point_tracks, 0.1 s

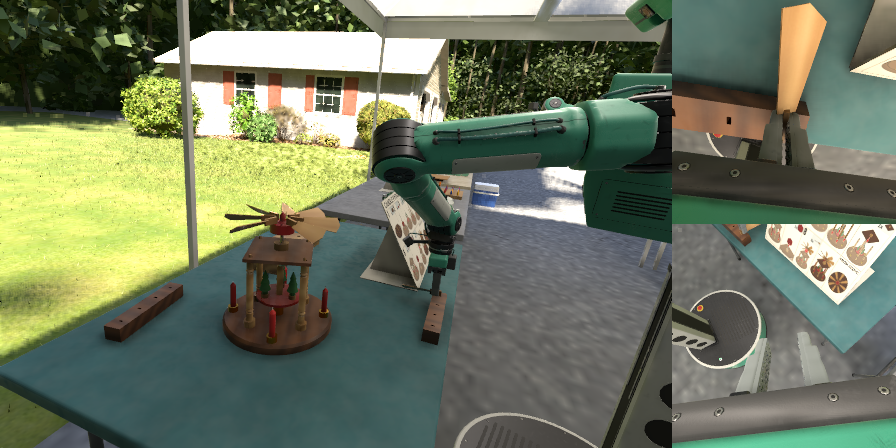R 700 -266 1331, -58 81 -12, -57 -29 77, 28. L 287 191 1029, -3 96 29, 36 -26 89, 5. Base. Camera 515, 8 -95 -30
0: (539.0, 126.6, 1.345)
1: (529.1, 152.6, 1.313)
2: (516.5, 150.7, 1.350)
10: (439.2, 250.5, 0.994)
11: (435.0, 287.5, 1.040)
12: (434.0, 291.2, 1.018)
base: (0.000, 0.000, 0.000)

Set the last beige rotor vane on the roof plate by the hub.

0: (539.1, 126.6, 1.345)
1: (529.1, 152.6, 1.313)
2: (516.4, 150.7, 1.350)
10: (440.2, 250.1, 0.993)
11: (435.1, 287.4, 1.038)
12: (434.3, 290.4, 1.020)
